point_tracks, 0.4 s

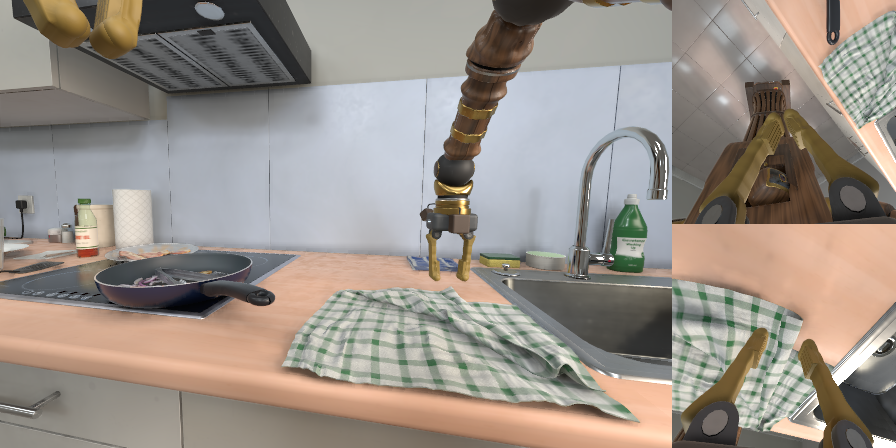R 231 99 551, -1 100 8, 100 1 1, 40. L -135 -109 146, 1 97 22, 58 -19 79, 3. Camera 1098, 1 -100 -9
0: (450.5, 213.0, 0.541)
1: (433.1, 271.4, 0.550)
2: (462.3, 271.6, 0.551)
10: (28.4, -288.4, 0.119)
11: (113.2, 29.4, 0.155)
12: (57.0, 11.9, 0.136)

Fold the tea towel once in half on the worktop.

0: (450.9, 227.7, 0.549)
1: (433.8, 285.1, 0.558)
2: (462.3, 285.1, 0.560)
10: (29.0, -288.1, 0.119)
11: (117.1, 30.5, 0.156)
12: (52.5, 10.5, 0.135)
